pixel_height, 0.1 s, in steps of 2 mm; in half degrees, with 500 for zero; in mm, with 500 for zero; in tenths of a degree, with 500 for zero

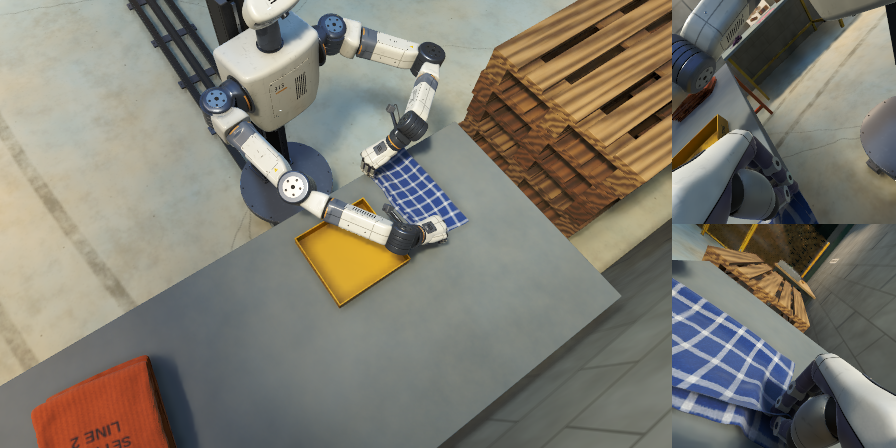R 319 1182 495, 24 96 13, 85 -27 46, 0, tips 14 35 124, 20 46 124, 4 47 125, -13 49 122, -28 51 110. L 131 1185 732, -7 100 -3, 92 8 38, 0, tips 11 -45 123, 21 -46 124, 4 -50 127, -13 -49 122, -28 -51 110. Base. Camera 2006, 2 91 40, 100 -2 0

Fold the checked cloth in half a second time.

R428232413500500499530t501485501i500526502m500523501r499524501l499521501 L366167411500500501529t504522502i501475503m499478499r499477500l499478501 B500500500
